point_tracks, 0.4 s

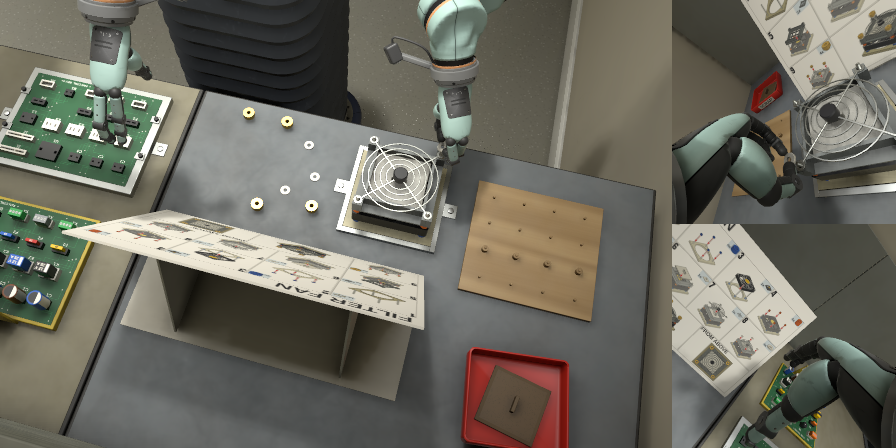R -261 -152 815, 0 39 92, -25 89 -38, 81, tips 13 -10 103, 18 89 104, 3 90 105. L 163 -113 955, 1 39 92, -23 -89 38, 5, tips 15 -26 90, 15 -50 91, 5 -37 57. Base. Camera 933, 0 -39 -92
0: (98.8, 43.1, 0.704)
1: (145.5, 72.8, 0.834)
2: (115.9, 137.3, 0.796)
3: (0.013, -0.010, 0.103)
4: (0.018, 0.089, 0.104)
5: (0.003, 0.090, 0.105)
10: (457.2, 102.1, 0.845)
11: (441.1, 140.7, 0.960)
12: (446.0, 154.6, 0.951)
13: (0.015, -0.026, 0.090)
14: (0.015, -0.050, 0.091)
15: (0.005, -0.037, 0.057)
base: (0.000, 0.000, 0.000)

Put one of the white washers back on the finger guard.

0: (98.9, 43.2, 0.704)
1: (145.6, 72.9, 0.834)
2: (116.0, 137.4, 0.796)
10: (456.1, 107.4, 0.855)
11: (440.4, 145.5, 0.970)
12: (444.9, 158.2, 0.961)
13: (0.015, -0.028, 0.089)
14: (0.015, -0.049, 0.091)
15: (0.005, -0.037, 0.058)
